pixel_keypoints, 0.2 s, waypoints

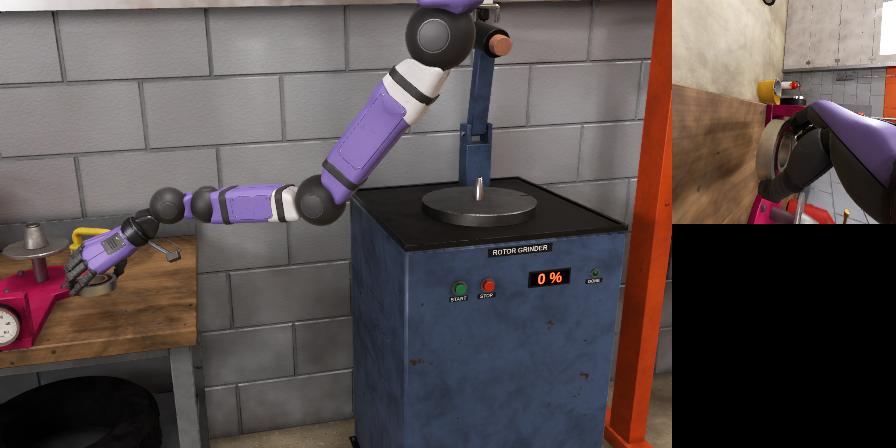R -509 122 1335, -52 59 62, -62 24 -75, 81, tips 16 -2 123, 22 96 121, 4 92 123, -12 89 119, -28 89 104. Base. Camera 1338, -3 -96 -29

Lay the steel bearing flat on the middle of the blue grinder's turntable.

R275531498276570494238589502t499541495i499475502m500486499r500501500l500500500 B500500500
